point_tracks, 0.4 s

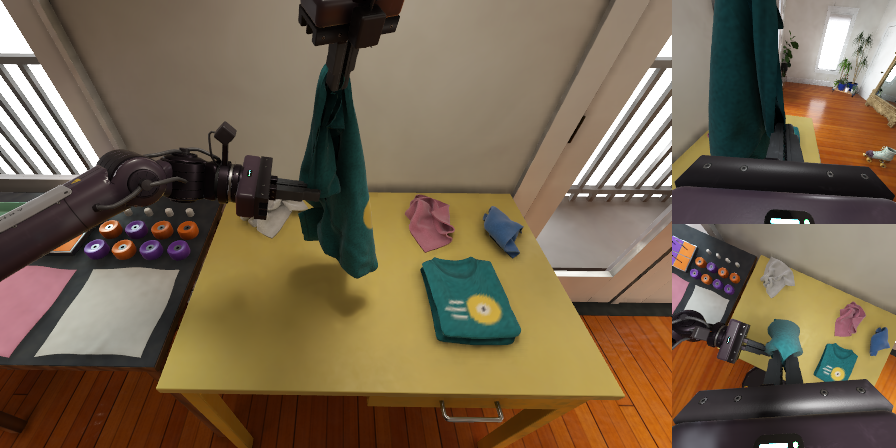R 2 -204 451, -16 45 88, 88 -35 34, 4. L -40 -54 554, 98 10 20, 7 71 -70, 2. Base. Head 0 45. Camera 1532, 0 -70 -71
0: (355.4, -16.5, 0.345)
1: (329.2, 79.3, 0.447)
2: (344.2, 76.0, 0.455)
10: (239.9, 183.1, 0.530)
11: (311.9, 195.8, 0.546)
12: (311.7, 187.7, 0.562)
base: (0.000, 0.000, 0.000)
head: (0.000, 0.786)

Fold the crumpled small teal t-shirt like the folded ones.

0: (353.9, -29.0, 0.338)
1: (327.9, 71.3, 0.440)
2: (342.9, 68.1, 0.448)
10: (239.0, 183.0, 0.530)
11: (311.0, 195.3, 0.547)
12: (310.8, 187.9, 0.561)
